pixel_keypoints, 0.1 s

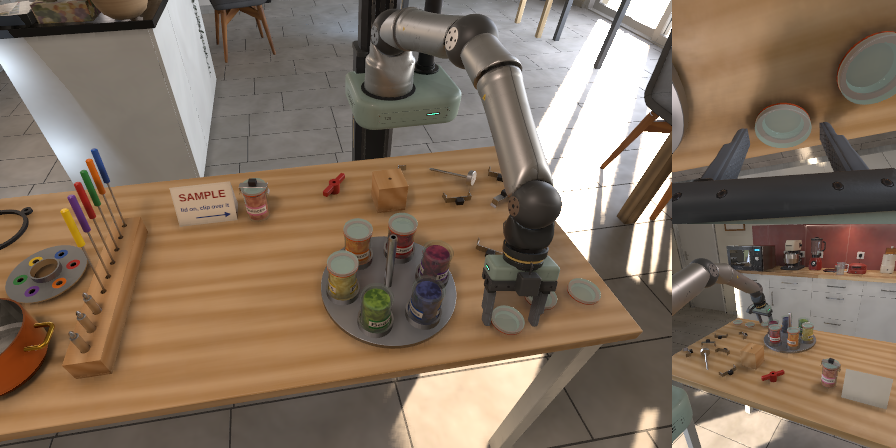R 319 172 735, 1 91 42, 100 0 -3, 74. Base. Camera 667, -2 -71 -70

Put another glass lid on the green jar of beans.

R684554503646639502698640502 B500500500
